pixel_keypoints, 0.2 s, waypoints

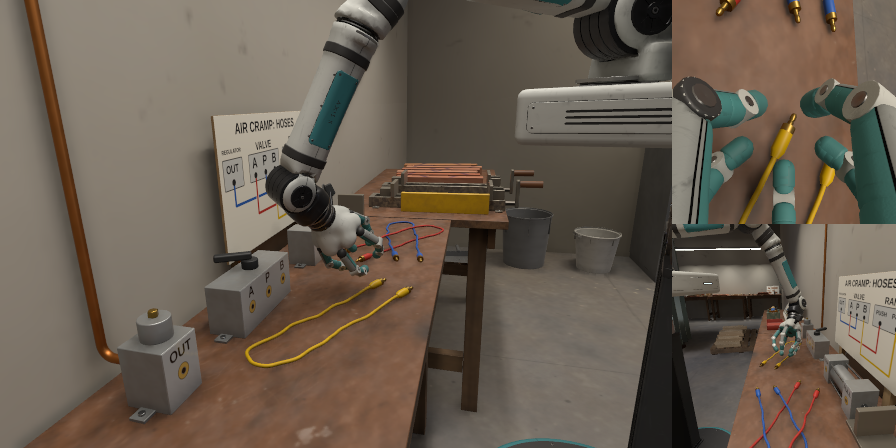R 54 64 907, 52 50 69, 56 41 -72, 49, tips 0 -33 146, 31 -10 147, 19 26 147, -19 26 147, -31 -10 147. Base. Camera 380, -4 -96 -27

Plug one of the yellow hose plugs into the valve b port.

R506517503525545505547570500t500500500i501500500m500500500r500500500l500500501 B500500500
